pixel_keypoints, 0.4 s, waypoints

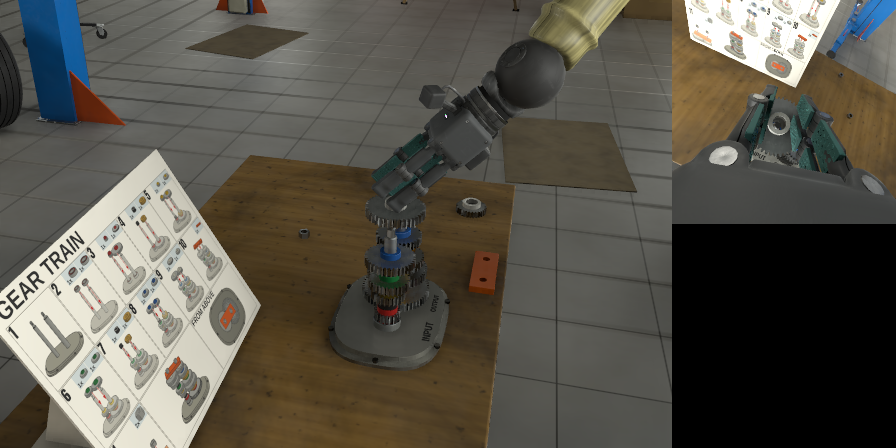R 79 -53 1005, -73 59 35, 3 -48 88, 29. Base. Camera 688, 1 -88 -48

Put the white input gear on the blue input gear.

R620374509553465514553447504 B500500500
